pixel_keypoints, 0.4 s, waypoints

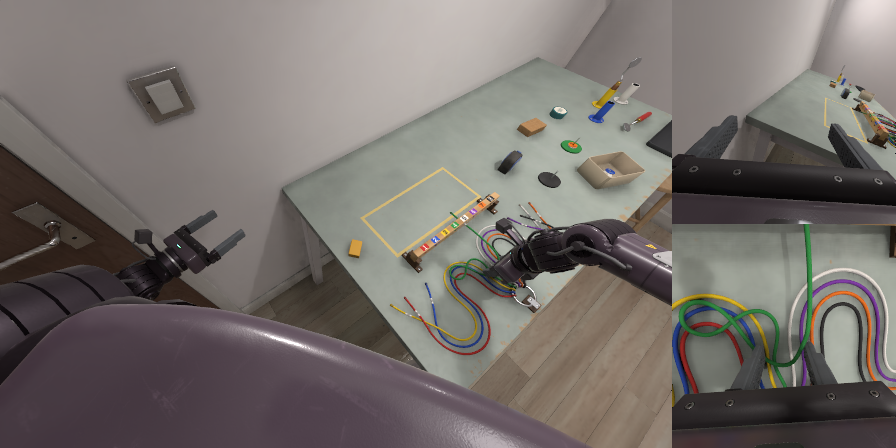R 428 113 705, 4 28 96, 79 -59 14, 46. L -271 2 640, 63 -59 51, 77 39 -50, 110. Base. Camera 1484, 0 -54 -84

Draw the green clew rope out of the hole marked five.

R690525476649544483663525483 L343548501 B500500500
